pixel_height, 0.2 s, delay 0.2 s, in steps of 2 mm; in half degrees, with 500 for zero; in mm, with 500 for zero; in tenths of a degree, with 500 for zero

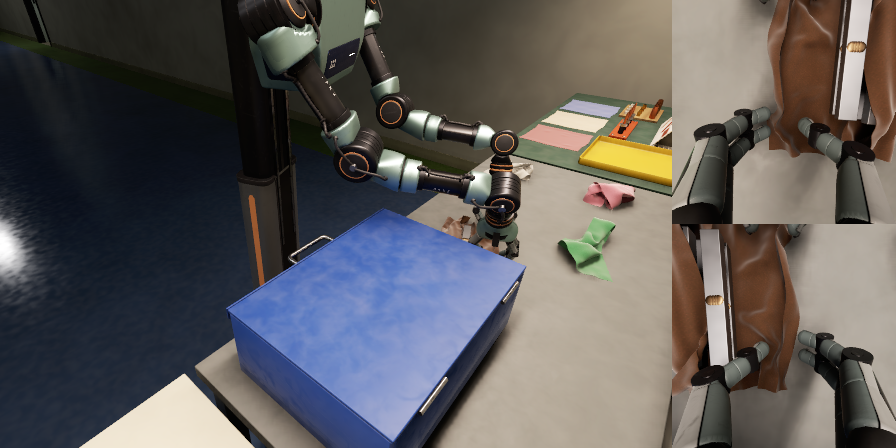R 403 606 812, 21 92 32, 93 -9 -36, 32, tips 0 -25 145, 12 23 147, -12 24 147. L 451 607 949, -3 95 -30, -94 8 34, 30, tips 0 24 145, 12 -23 146, -12 -22 146. Base. Camera 1458, 0 54 84, 100 0 0

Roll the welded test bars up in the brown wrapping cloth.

R492253426501500502499t500500500i500500500m500499500 L491225426500500501501t500500500i500500500m500499500 B500500500
